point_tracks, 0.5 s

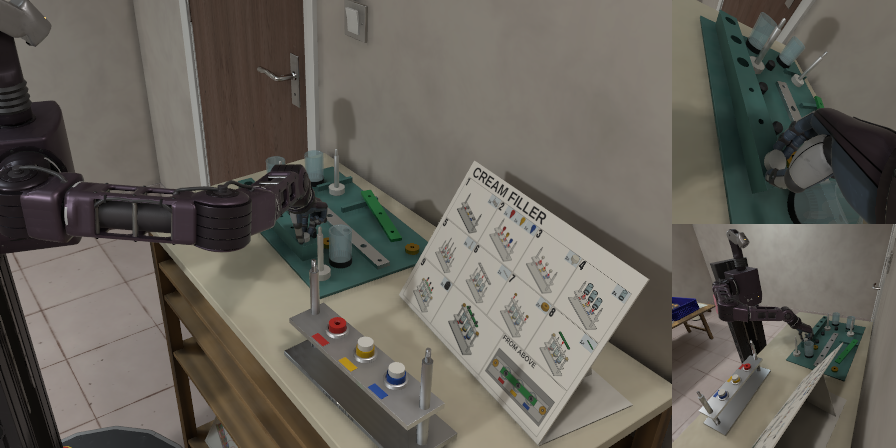R -66 21 1514, 1 85 52, 33 -49 80, 20, tips 12 21 105, 20 55 105, 5 53 105, -9 34 55, -18 33 50. Base. Camera 862, -1 -85 -52
0: (301.7, 182.7, 1.452)
1: (300.0, 238.0, 1.498)
2: (307.0, 228.3, 1.530)
3: (0.012, 0.021, 0.105)
4: (0.020, 0.055, 0.105)
5: (0.005, 0.053, 0.105)
6: (-0.009, 0.034, 0.055)
7: (-0.018, 0.033, 0.050)
base: (0.000, 0.000, 0.000)

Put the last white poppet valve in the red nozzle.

0: (301.3, 157.2, 1.415)
1: (300.9, 212.7, 1.469)
2: (305.3, 207.1, 1.488)
3: (0.013, 0.031, 0.103)
4: (0.019, 0.049, 0.104)
5: (0.005, 0.050, 0.104)
6: (-0.009, 0.034, 0.051)
7: (-0.018, 0.033, 0.046)
